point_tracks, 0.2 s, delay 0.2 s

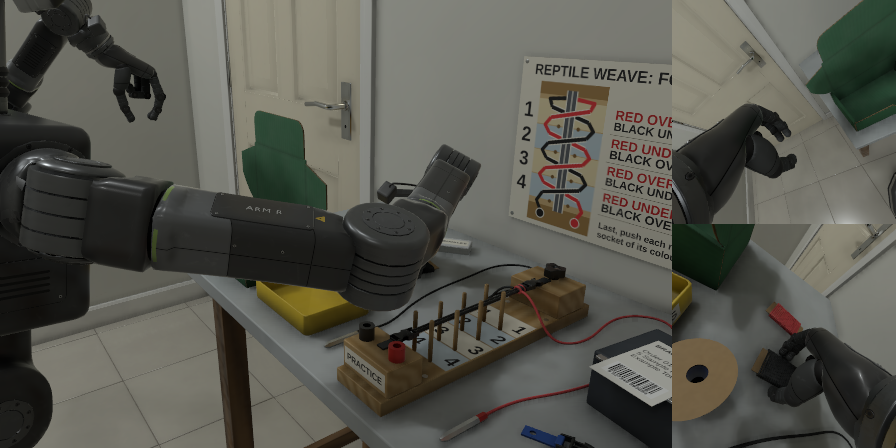R 132 72 1037, 1 94 35, -33 -32 89, 53, tips 15 12 125, 23 81 126, 6 79 125, -10 40 66, -21 39 60. L -389 -219 1134, 1 94 34, -79 22 -57, 28, tips 15 -26 124, 23 -68 125, 7 -69 126, -10 -40 66, -22 -39 60. Base. Camera 440, -1 -94 -34
0: (409.8, 199.6, 0.996)
1: (416.5, 270.0, 1.005)
2: (398.8, 254.7, 1.069)
3: (0.015, 0.012, 0.125)
4: (0.023, 0.081, 0.126)
5: (0.006, 0.079, 0.125)
6: (-0.010, 0.040, 0.066)
7: (-0.021, 0.039, 0.060)
10: (132.4, 50.6, 1.094)
11: (128.4, 114.6, 1.121)
12: (152.1, 112.0, 1.148)
13: (0.015, -0.026, 0.124)
14: (0.023, -0.068, 0.125)
15: (0.007, -0.069, 0.126)
16: (-0.010, -0.040, 0.066)
17: (-0.022, -0.039, 0.060)
base: (0.000, 0.000, 0.000)

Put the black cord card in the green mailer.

0: (409.9, 199.6, 0.996)
1: (415.9, 269.4, 1.007)
2: (399.6, 255.3, 1.067)
3: (0.015, 0.013, 0.125)
4: (0.023, 0.072, 0.126)
5: (0.006, 0.077, 0.125)
7: (-0.022, 0.039, 0.059)
10: (132.3, 50.5, 1.093)
11: (128.4, 114.6, 1.120)
12: (152.2, 111.9, 1.148)
13: (0.015, -0.025, 0.124)
14: (0.023, -0.069, 0.125)
15: (0.007, -0.069, 0.125)
17: (-0.021, -0.039, 0.060)
